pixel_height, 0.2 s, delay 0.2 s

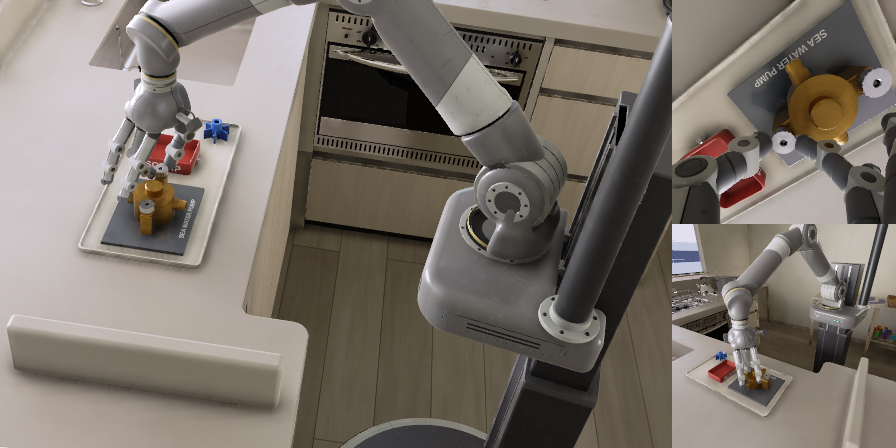R -209 1060 1335, -1 100 0, -69 -1 -72, 22, tips 0 -24 176, 30 103 173, 0 21 178, -30 95 176. Camera 1150, 7 66 75, 99 -11 0

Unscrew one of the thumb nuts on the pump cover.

R159163088500552499508t500497500i500503499m500504500r500503498
